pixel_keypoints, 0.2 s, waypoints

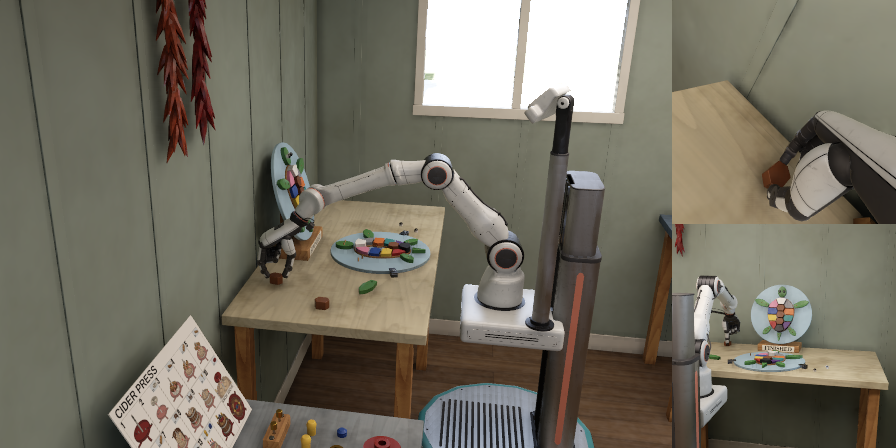R -205 167 2389, 0 94 35, -100 1 -4, 21, tips 22 36 176, 22 96 178, 9 62 100, -14 57 89, -30 56 80. Base. Camera 1032, 1 -94 -35

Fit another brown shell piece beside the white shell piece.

R439513496444561496437561497t501517496i502484496m500500496r500501496l501501498 B500500500
